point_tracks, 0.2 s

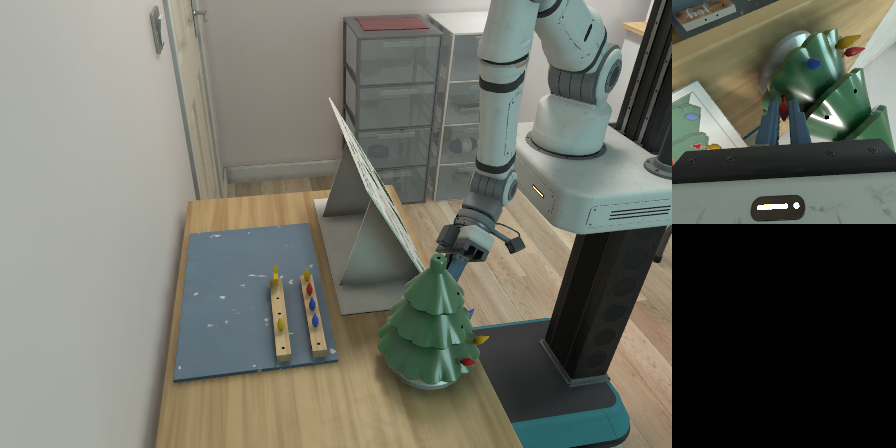R 183 120 931, -47 86 -20, 24 -9 -97, 11. Base. Camera 1494, 0 -83 -56
0: (468.8, 232.3, 0.955)
1: (436.3, 291.6, 0.946)
2: (443.8, 292.2, 0.916)
base: (0.000, 0.000, 0.000)

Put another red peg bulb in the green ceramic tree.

0: (468.2, 234.0, 0.955)
1: (436.9, 293.5, 0.941)
2: (441.9, 293.9, 0.921)
